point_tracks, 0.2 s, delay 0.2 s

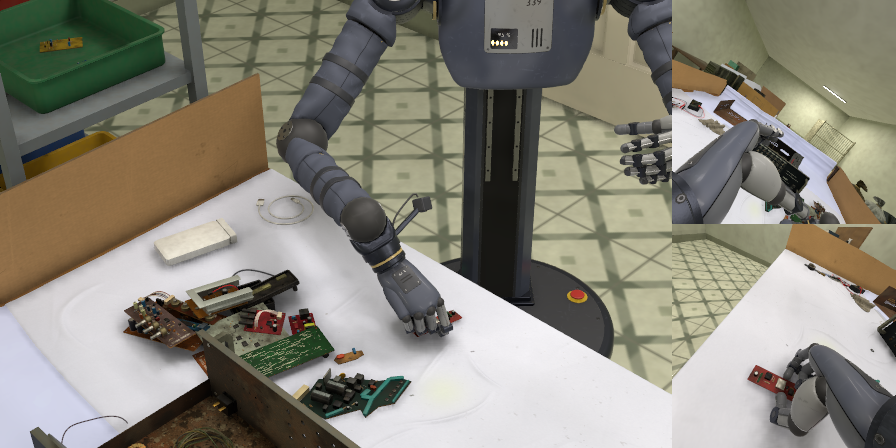R 160 172 1864, 25 71 66, 53 47 -71, 12, tips 18 27 107, 18 64 108, 6 45 64, -10 42 57, -21 41 52. L 417 -120 1611, -98 8 19, 15 -35 93, 96, tips 15 12 123, 21 -106 124, 4 -106 125, -13 -107 122, -28 -104 102. Camera 1213, -5 -82 -57
0: (416.9, 277.5, 1.785)
1: (425.8, 321.5, 1.875)
2: (437.1, 331.7, 1.853)
3: (0.018, 0.027, 0.107)
4: (0.018, 0.064, 0.108)
5: (0.006, 0.045, 0.064)
6: (-0.010, 0.042, 0.057)
7: (-0.021, 0.041, 0.052)
10: (712.0, 131.4, 1.588)
11: (621.6, 128.7, 1.665)
12: (628.7, 151.1, 1.557)
13: (0.015, 0.012, 0.123)
14: (0.021, -0.106, 0.124)
15: (0.004, -0.106, 0.125)
16: (-0.013, -0.107, 0.122)
17: (-0.028, -0.104, 0.102)

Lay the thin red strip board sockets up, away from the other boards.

0: (430.9, 269.0, 1.791)
1: (439.5, 313.7, 1.880)
2: (450.2, 323.0, 1.860)
3: (0.017, 0.028, 0.105)
4: (0.018, 0.059, 0.106)
5: (0.006, 0.044, 0.067)
6: (-0.010, 0.042, 0.059)
7: (-0.021, 0.041, 0.054)
10: (712.0, 130.7, 1.588)
11: (621.6, 128.0, 1.665)
12: (628.6, 150.3, 1.558)
